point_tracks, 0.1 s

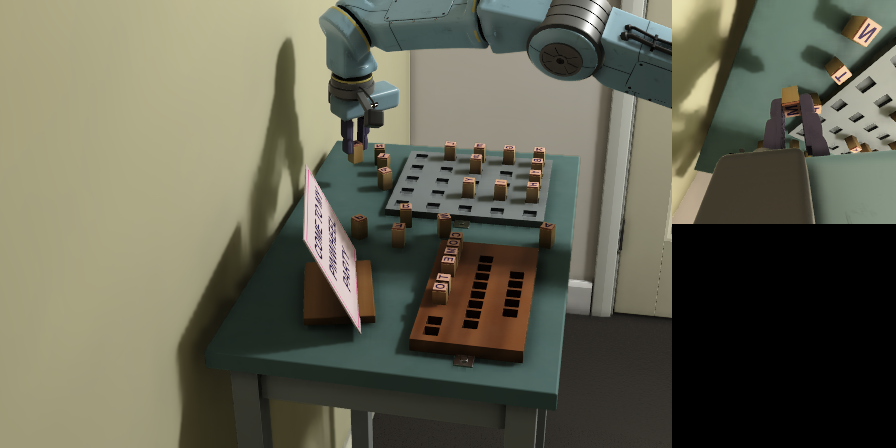R 23 -125 1580, 0 86 52, 84 -28 47, 16. Camera 1516, -4 -88 -47
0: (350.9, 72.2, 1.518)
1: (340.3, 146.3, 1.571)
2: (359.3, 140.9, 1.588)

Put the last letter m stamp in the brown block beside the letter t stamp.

0: (355.7, 73.4, 1.482)
1: (347.3, 148.3, 1.539)
2: (362.0, 144.4, 1.550)
